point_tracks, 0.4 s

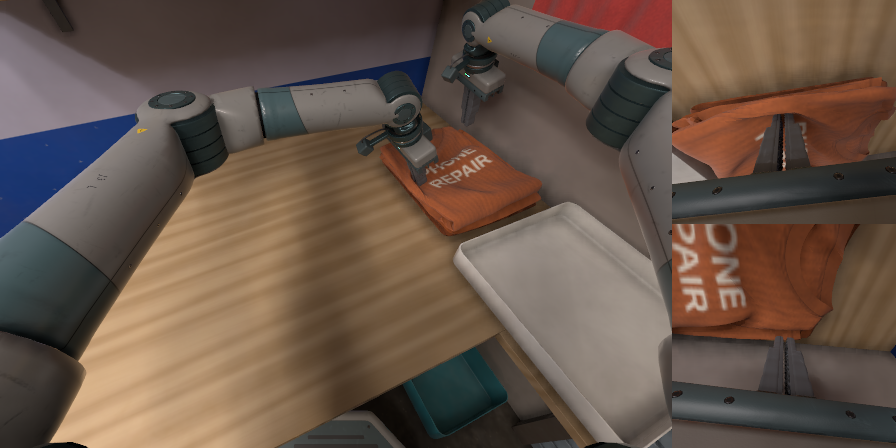R 357 -284 799, 25 43 87, -42 -76 49, 4. L 204 -112 719, 39 38 84, -42 -73 53, 5. Base. Head 0 50. Camera 1348, 0 -64 -77
0: (473.8, 80.7, 0.694)
1: (469.7, 120.7, 0.793)
2: (464.0, 115.5, 0.804)
10: (409.8, 147.5, 0.619)
11: (415.8, 173.7, 0.726)
12: (421.6, 180.3, 0.712)
base: (0.000, 0.000, 0.000)
head: (0.000, 0.873)

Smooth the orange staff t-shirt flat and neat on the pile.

0: (473.8, 80.6, 0.694)
1: (470.0, 121.0, 0.792)
2: (463.7, 115.2, 0.805)
10: (407.4, 150.5, 0.623)
11: (413.3, 175.8, 0.730)
12: (419.7, 183.1, 0.716)
